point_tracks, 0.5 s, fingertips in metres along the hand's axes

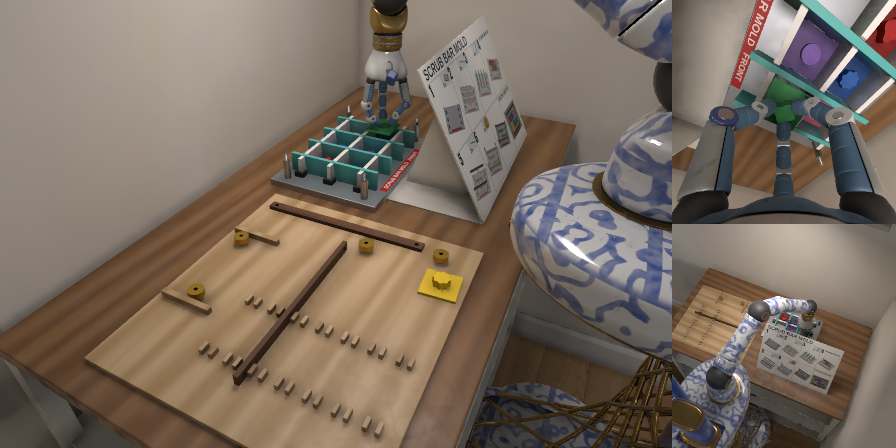R 106 -233 1057, 1 84 55, -88 -25 40, 21, tips 0 -19 146, 16 8 146, -16 9 146. Base. Camera 522, -2 -81 -59
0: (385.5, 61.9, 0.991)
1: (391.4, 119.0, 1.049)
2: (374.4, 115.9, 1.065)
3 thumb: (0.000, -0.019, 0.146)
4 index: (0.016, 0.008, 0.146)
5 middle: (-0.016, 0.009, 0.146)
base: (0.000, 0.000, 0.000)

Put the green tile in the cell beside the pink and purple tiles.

0: (383.9, 68.0, 1.000)
1: (387.1, 123.8, 1.059)
2: (376.6, 121.9, 1.070)
3 thumb: (0.000, -0.007, 0.140)
4 index: (0.004, -0.001, 0.139)
5 middle: (-0.005, 0.001, 0.140)
